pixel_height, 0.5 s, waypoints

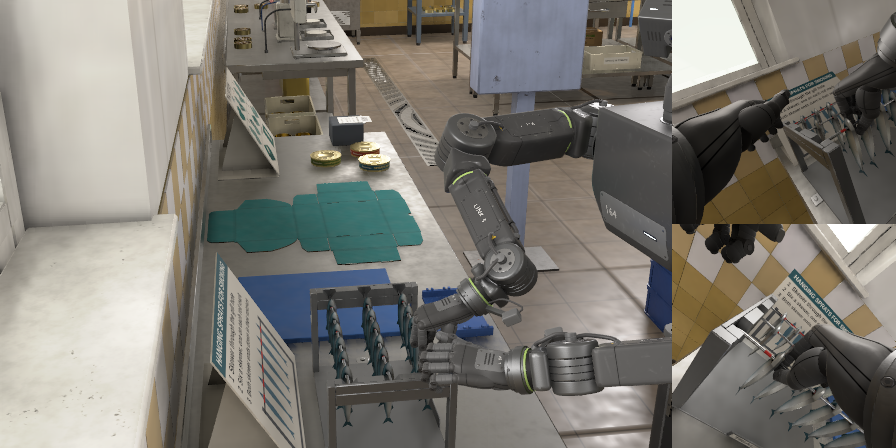R 129 734 1174, -25 97 -3, -96 -25 -10, 0, tips 11 34 104, 15 43 105, 5 37 54, -9 36 48, -18 34 44. L 149 696 1056, -44 78 45, 85 52 -6, 0, tips 54 -80 67, 20 -67 88, 4 -71 93, -11 -66 89, -27 -57 76. Base. Camera 890, -1 39 92, 100 2 0

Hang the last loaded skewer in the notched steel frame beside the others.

R424359156500500500506t501494500i497514500m500499508r500498507l501499504 L446379194t500500500i500500500m500501500r500500500l500500500 B500500500
